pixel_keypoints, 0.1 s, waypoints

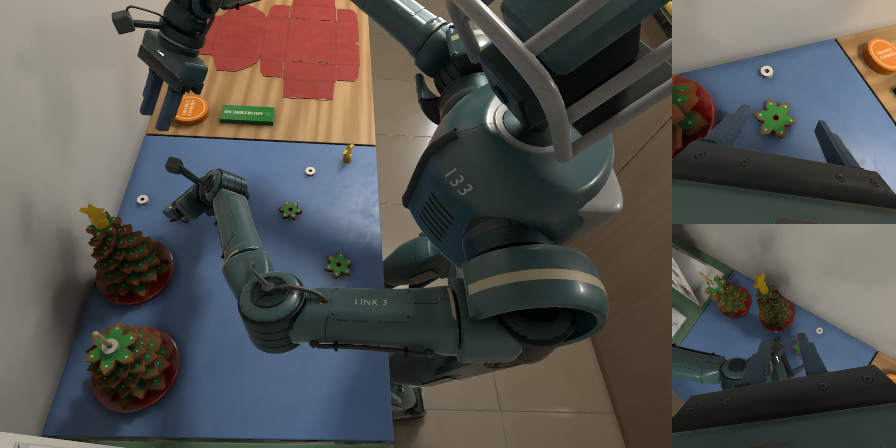R -302 -182 721, -47 76 44, -69 -63 35, 39. L -327 -57 938, -62 3 78, 57 -67 48, 92. Base. Camera 829, 6 -55 -84

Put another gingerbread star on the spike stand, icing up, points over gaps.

R342237499329350501312325498 L368458512365440511327489512 B501500500
